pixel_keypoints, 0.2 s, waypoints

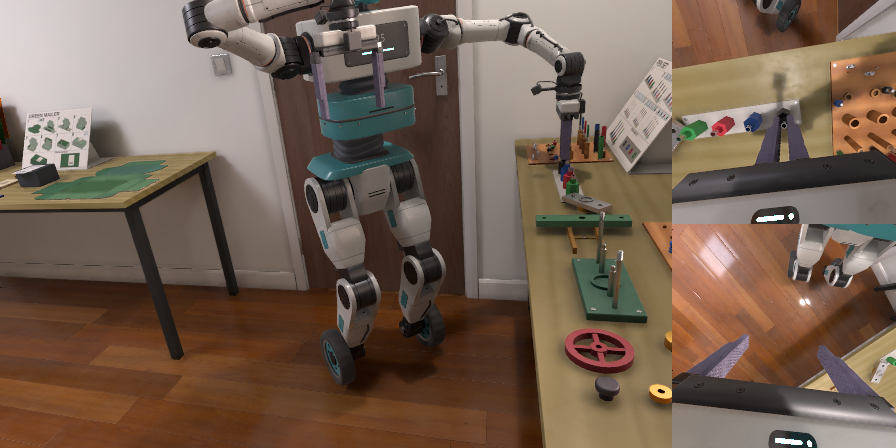R 39 -261 1094, 13 91 39, 90 -27 34, 128. L 684 -208 1456, 13 91 39, 29 -41 87, 12. Base. Camera 1264, -13 -91 -39

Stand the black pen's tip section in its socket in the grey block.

R510242500 L728338501725396498726399505 B500500500
